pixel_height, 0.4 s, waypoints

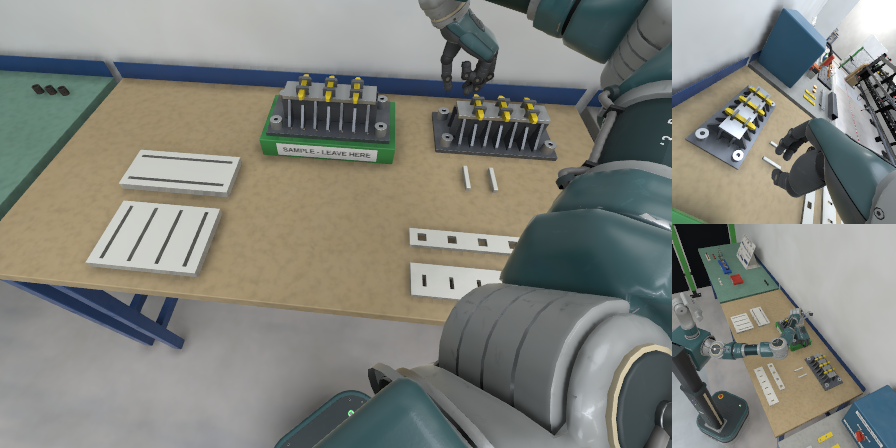R 236 350 558, 0 100 0, 99 0 -11, 19, tips 15 29 124, 24 64 126, 7 63 125, -10 40 66, -21 39 59. Base. Head -35 56. Camera 547, 0 83 56, 100 0 0

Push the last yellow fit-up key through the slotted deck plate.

R446076221499499501499t500500500i500500500m500500500r500500499l500500500 B500500500 E500500
